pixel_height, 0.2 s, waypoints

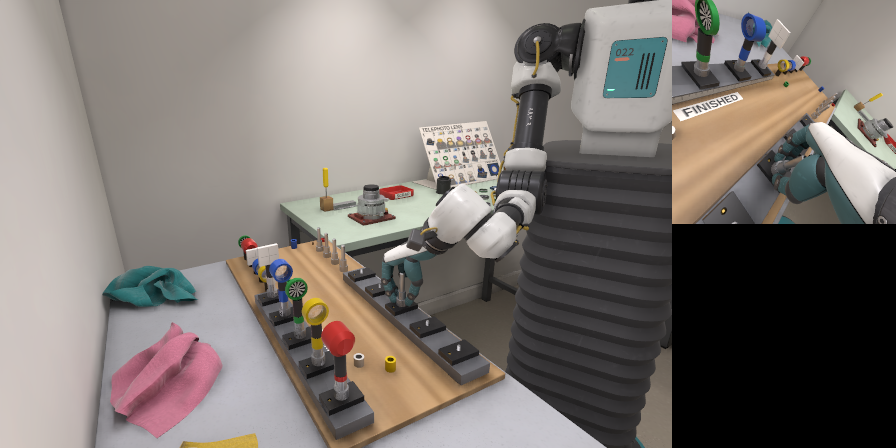R 115 397 673, 0 100 -1, -71 1 71, 14, tips 14 31 124, 24 60 125, 6 60 124, -10 43 56, -22 42 51. Base. Camera 459, -1 34 94, 100 4 0

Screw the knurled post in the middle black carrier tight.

R400296061501537500486t502514496i498492497m500494498r500500500l500500500 B500500500
